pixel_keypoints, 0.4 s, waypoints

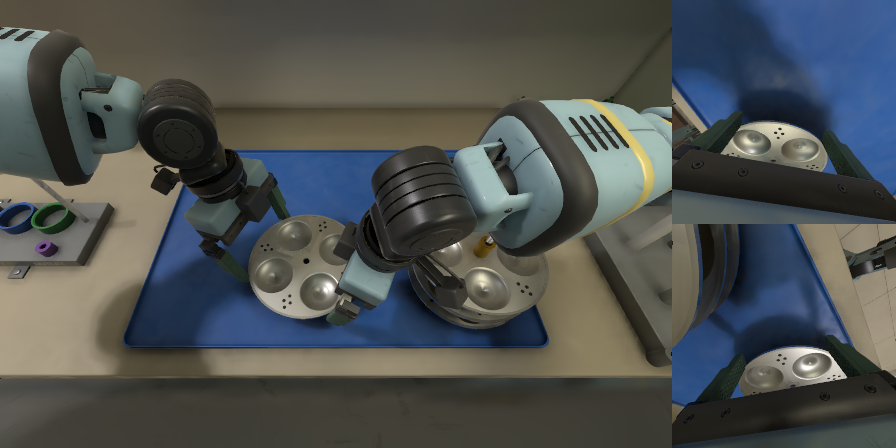R 24 80 423, -22 47 85, -40 76 -52, 110. L -113 28 456, 22 63 75, 40 -76 52, 110. Base. Head 0 56. Camera 442, 0 -56 -83

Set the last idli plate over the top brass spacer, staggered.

R623471331574486384551615356 L424393336482448379443559352 B500500500
